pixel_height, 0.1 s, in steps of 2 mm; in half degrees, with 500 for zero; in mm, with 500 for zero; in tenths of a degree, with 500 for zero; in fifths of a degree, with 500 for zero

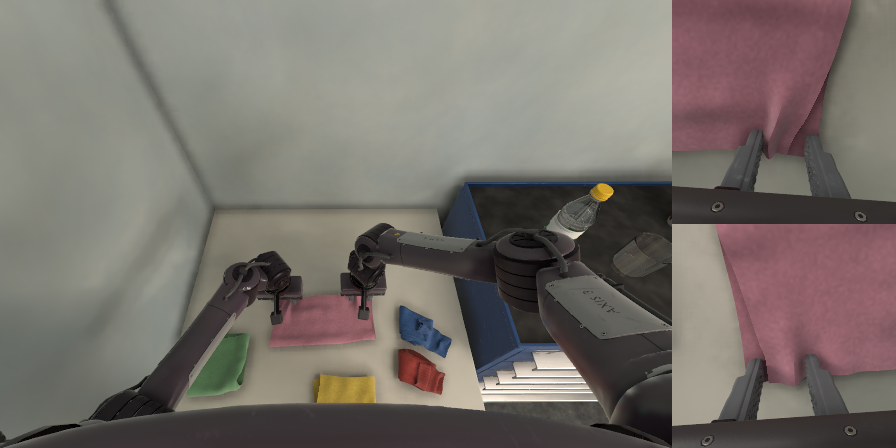R 66 823 340, -1 100 7, -100 0 -2, 36. L -138 823 329, 1 100 7, -100 1 -1, 36. Base. Head 0 54. Camera 1642, 0 82 58, 100 0 0

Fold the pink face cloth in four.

R360296408500500499499 L284299409500500500499 B500500500
